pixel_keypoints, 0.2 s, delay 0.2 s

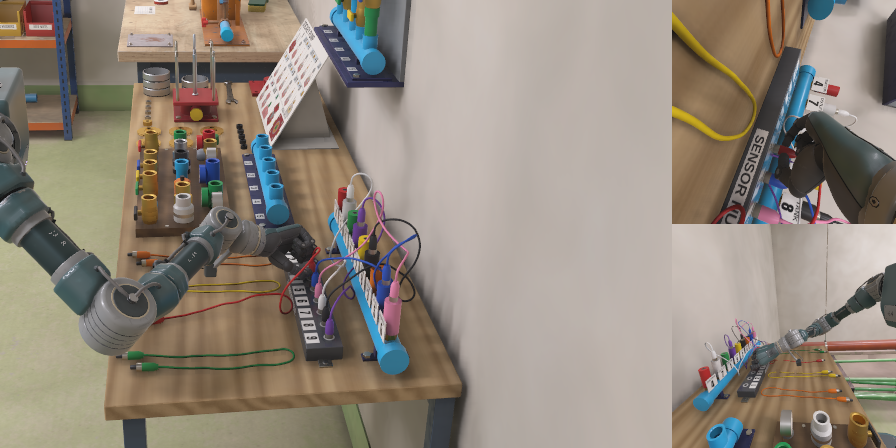R -40 97 1771, 80 60 1, 30 -42 86, 1, tips 17 37 106, 19 60 109, 7 46 62, -10 44 56, -22 42 50. Base. Camera 915, 5 -90 -44

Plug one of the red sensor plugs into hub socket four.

R431517500477576498481567501t499498500i498504499m500500500r500500500l500500500 B500500500
